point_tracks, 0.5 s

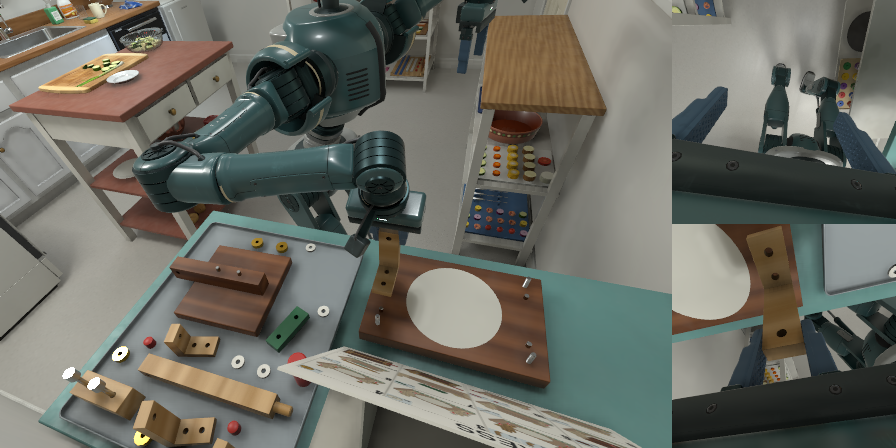R 95 20 593, 20 45 87, -94 -16 30, 35. L 326 -401 819, 10 70 70, -55 63 -55, 110. Base. Camera 613, -10 -70 -70
0: (384.0, 199.2, 0.489)
1: (404.9, 236.9, 0.585)
2: (373.7, 231.5, 0.601)
10: (480.1, -0.5, 0.734)
11: (460.6, 67.5, 0.783)
12: (478.4, 48.2, 0.855)
base: (0.000, 0.000, 0.000)

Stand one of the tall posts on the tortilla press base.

0: (382.9, 205.4, 0.496)
1: (394.2, 239.5, 0.598)
2: (383.0, 237.6, 0.604)
